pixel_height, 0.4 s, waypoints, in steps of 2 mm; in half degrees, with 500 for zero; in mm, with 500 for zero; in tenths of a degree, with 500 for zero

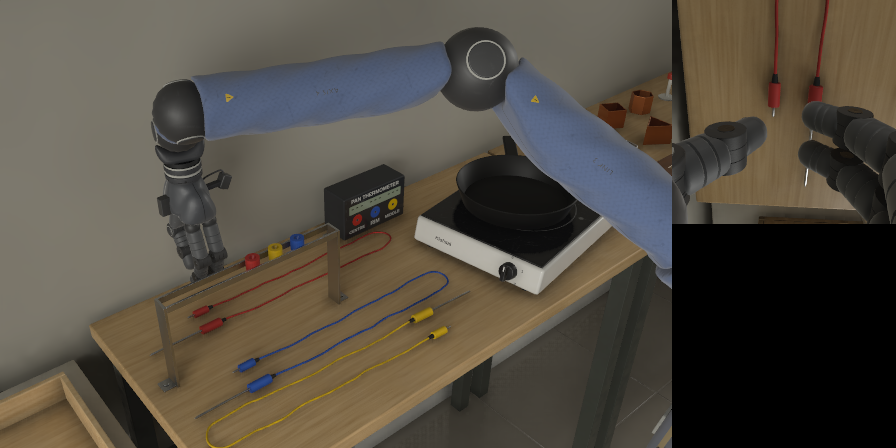R -253 748 1033, 0 100 0, 62 0 -78, 23, tips 0 -24 177, 15 22 178, -15 22 178. Base. Camera 1727, -1 54 84, 100 1 0

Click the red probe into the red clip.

R200291460t500500500i500500500m500500500 B500500500
